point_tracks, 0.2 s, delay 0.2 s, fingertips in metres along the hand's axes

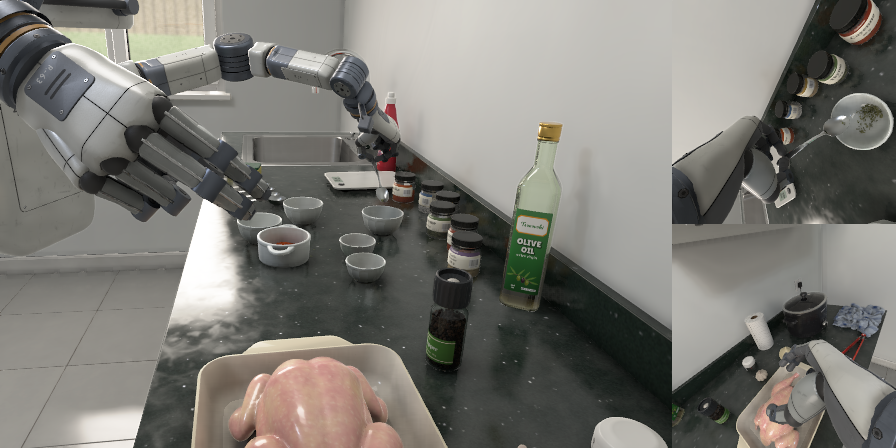R -81 -31 375, 62 50 61, 52 32 -79, 59, tips 14 10 124, 24 83 126, 7 83 125, -10 40 66, -21 39 59. L 79 -139 1115, -25 63 74, -95 -2 -30, 0, tips 18 -39 106, 19 -55 108, 7 -45 63, -10 -42 56, -22 -42 51. Camera 388, 3 -94 -35
0: (75.3, 70.0, 0.301)
1: (208.1, 168.5, 0.406)
2: (245.5, 195.3, 0.343)
3 thumb: (0.014, 0.010, 0.124)
4 index: (0.024, 0.083, 0.126)
5 middle: (0.007, 0.083, 0.125)
6 ring: (-0.010, 0.040, 0.066)
7 little: (-0.021, 0.039, 0.059)
10: (388.6, 117.7, 1.026)
11: (366.7, 159.9, 1.112)
12: (375.2, 160.4, 1.118)
13 thumb: (0.018, -0.039, 0.106)
14 index: (0.019, -0.055, 0.108)
15 middle: (0.007, -0.045, 0.063)
16 ring: (-0.010, -0.042, 0.056)
17 little: (-0.022, -0.042, 0.051)

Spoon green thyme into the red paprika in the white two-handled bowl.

0: (75.4, 69.9, 0.301)
1: (208.4, 168.5, 0.405)
2: (245.6, 195.3, 0.343)
3 thumb: (0.015, 0.010, 0.124)
5 middle: (0.007, 0.084, 0.125)
6 ring: (-0.010, 0.041, 0.066)
10: (385.3, 133.7, 1.026)
11: (360.6, 171.2, 1.115)
12: (368.7, 171.1, 1.123)
13 thumb: (0.018, -0.044, 0.103)
14 index: (0.020, -0.051, 0.105)
16 ring: (-0.010, -0.043, 0.055)
17 little: (-0.022, -0.042, 0.052)
